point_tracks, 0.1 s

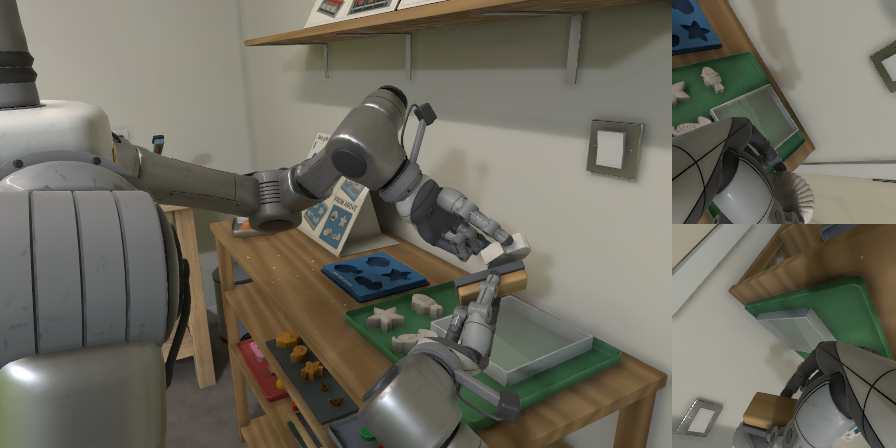R 205 87 642, 46 -78 42, 26 57 78, 19, tips 15 28 134, 16 77 135, 7 49 68, -11 46 61. L 222 28 665, 77 49 -41, -22 -40 -89, 31, tips 13 -18 134, 15 -82 135, 7 -49 67, -11 -46 60. Base. Camera 480, -4 -95 -31
0: (459.8, 374.2, 0.592)
1: (492.8, 283.1, 0.627)
2: (493.2, 297.1, 0.657)
3: (0.015, 0.028, 0.134)
4: (0.016, 0.077, 0.135)
5: (0.007, 0.049, 0.068)
6: (-0.011, 0.046, 0.061)
10: (425.2, 201.6, 0.714)
11: (501.8, 237.1, 0.642)
12: (498.8, 250.7, 0.688)
13: (0.013, -0.018, 0.134)
14: (0.015, -0.082, 0.135)
15: (0.007, -0.049, 0.067)
16: (-0.011, -0.046, 0.060)
base: (0.000, 0.000, 0.000)

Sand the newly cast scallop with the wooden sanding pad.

0: (460.0, 374.3, 0.592)
1: (493.2, 286.0, 0.632)
2: (493.4, 294.6, 0.651)
3: (0.027, 0.058, 0.123)
4: (0.021, 0.044, 0.123)
5: (0.007, 0.049, 0.069)
10: (413.4, 209.8, 0.717)
11: (487.9, 248.4, 0.652)
12: (486.4, 257.5, 0.684)
13: (0.022, -0.053, 0.125)
14: (0.020, -0.048, 0.125)
15: (0.007, -0.048, 0.068)
16: (-0.011, -0.046, 0.061)
